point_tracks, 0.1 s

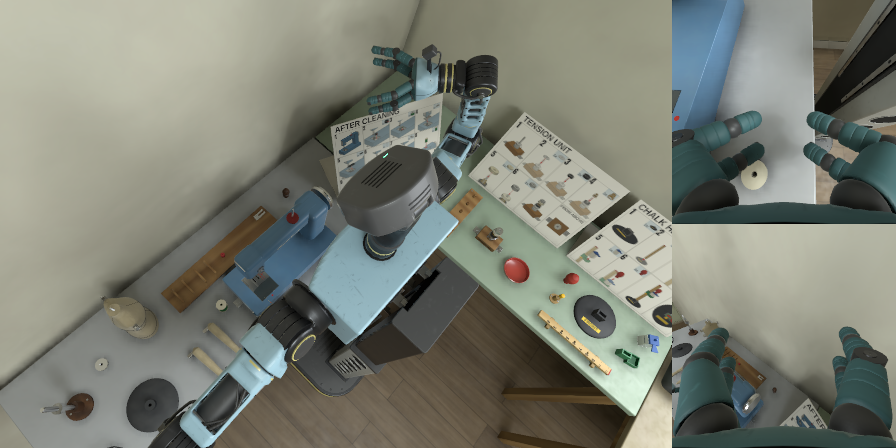R 88 -317 874, -98 -4 20, 10 -95 30, 112, tips 19 -66 131, 19 66 131, -19 66 131, -19 -66 131. L -111 304 1204, 36 -20 91, 76 62 -16, 39, tips 19 28 112, 19 -28 112, -19 -28 112, -19 28 112. Base. Camera 1290, 12 -38 -92
0: (430.9, 77.7, 0.849)
1: (372.7, 104.9, 0.854)
2: (377.1, 54.8, 0.893)
3: (0.019, -0.066, 0.131)
4: (0.019, 0.066, 0.131)
5: (-0.019, 0.066, 0.131)
6: (-0.019, -0.066, 0.131)
10: (279.1, 341.8, 1.095)
11: (305.7, 329.6, 1.200)
12: (291.1, 316.6, 1.209)
13: (0.019, 0.028, 0.112)
14: (0.019, -0.028, 0.112)
15: (-0.019, -0.028, 0.112)
16: (-0.019, 0.028, 0.112)
base: (0.000, 0.000, 0.000)

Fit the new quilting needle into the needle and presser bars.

0: (430.9, 77.6, 0.850)
1: (372.7, 104.8, 0.854)
2: (377.2, 54.8, 0.894)
10: (278.7, 348.3, 1.097)
11: (303.9, 327.7, 1.200)
12: (287.1, 317.8, 1.206)
16: (-0.019, 0.029, 0.112)
